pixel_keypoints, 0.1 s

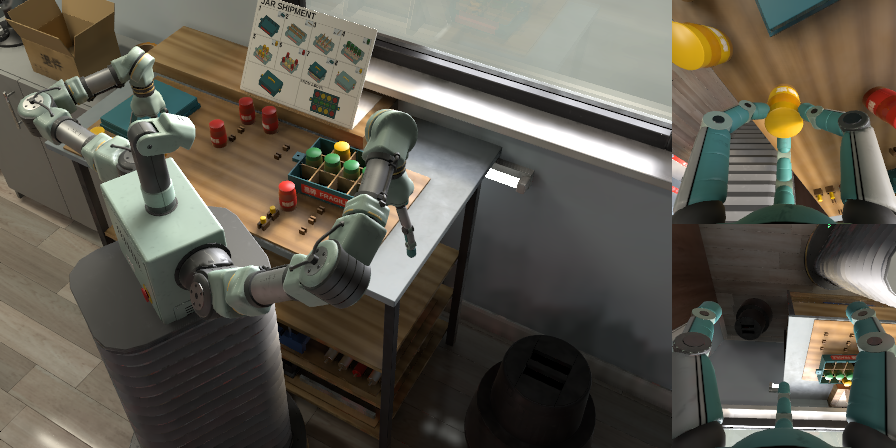R 103 3 1479, 2 70 72, -53 -60 60, 142, tips 0 -82 147, 71 41 147, -71 41 147. L -523 -260 2137, 2 70 72, 47 -64 61, 37, tips 0 26 145, 23 -14 145, -23 -13 145. Base. Camera 2340, -2 -70 -72

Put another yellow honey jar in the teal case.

R552435500 L324294486337341484327353489t500481492i477514488m523513488 B500500500
